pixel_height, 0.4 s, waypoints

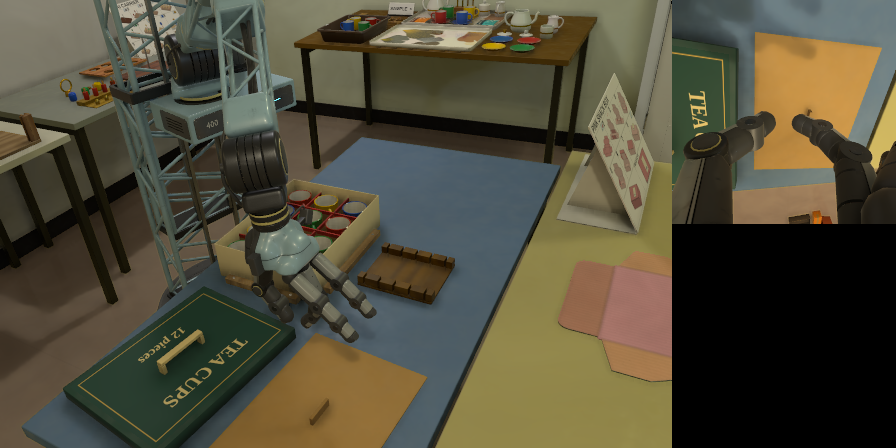R -117 625 738, 10 99 -5, 86 -11 -50, 18, tips 0 -22 176, 30 124 157, 0 19 178, -30 125 157. Base. Camera 767, -4 52 85, 100 8 0

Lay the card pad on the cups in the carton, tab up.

R309358113500505501501t500500500i500499501m500500500r500499500 B500500500
